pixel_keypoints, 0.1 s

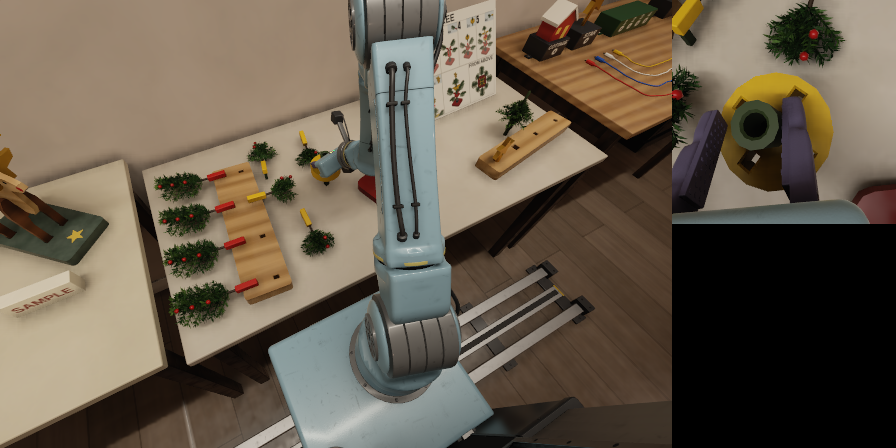R -21 -183 832, -55 -15 82, 72 -58 38, 41. Base. Camera 698, 0 -55 -83

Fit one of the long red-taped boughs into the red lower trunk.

R518395500482407498501388502
